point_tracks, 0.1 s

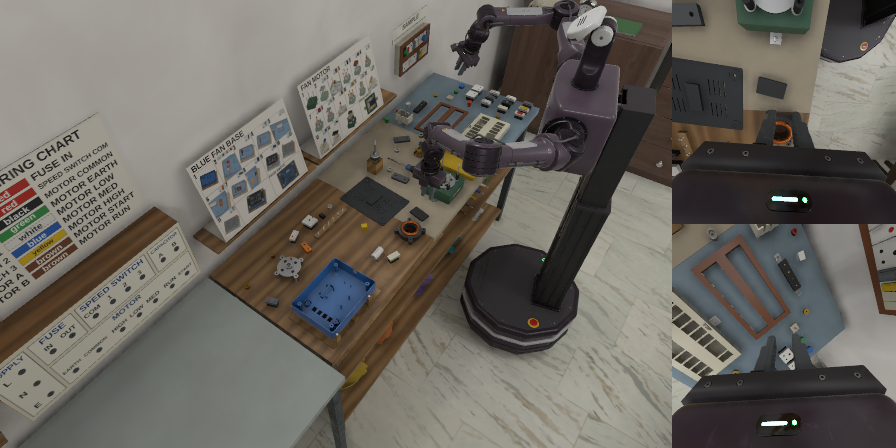R 545 -682 2137, -16 43 89, -37 -86 35, 22. L 337 -110 1781, 7 65 76, 77 45 -46, 22. Base. Camera 1440, -6 -65 -76
0: (469.0, 48.7, 2.030)
1: (460.3, 72.6, 2.129)
2: (455.9, 65.4, 2.144)
10: (429.0, 169.2, 1.690)
11: (431.4, 195.5, 1.771)
12: (421.6, 190.7, 1.790)
base: (0.000, 0.000, 0.000)

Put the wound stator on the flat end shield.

0: (469.0, 48.7, 2.029)
1: (460.3, 72.5, 2.129)
2: (455.9, 65.4, 2.144)
10: (421.2, 181.6, 1.686)
11: (423.4, 207.7, 1.766)
12: (414.4, 202.1, 1.787)
